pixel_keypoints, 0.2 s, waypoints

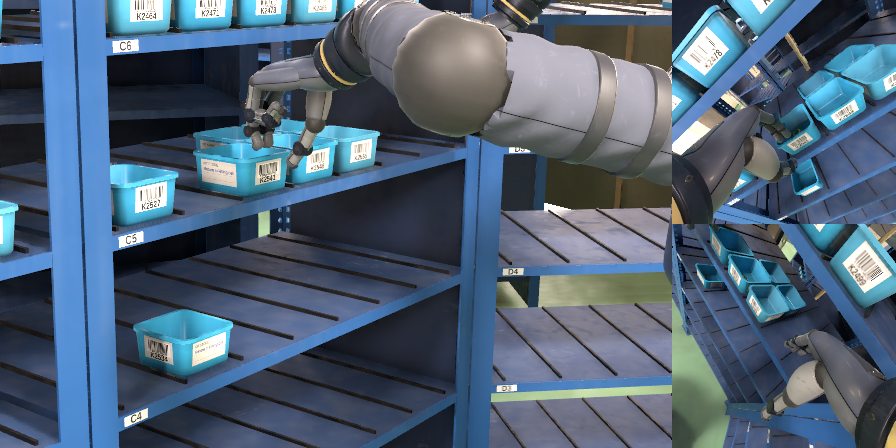R 180 -162 1564, -2 97 24, -99 -5 13, 96, tips 15 -12 123, 21 106 124, 4 106 125, -13 107 122, -28 104 102. L -67 -90 1304, -27 86 43, 73 47 -49, 34, tips 15 -22 124, 23 -71 126, 7 -72 125, -10 -40 66, -21 -39 59. Camera 1263, 2 -97 -24

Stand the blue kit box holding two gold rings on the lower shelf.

R631196500 L460235518449389517419362515t500500501i500500500m500500500r500500500l500500500
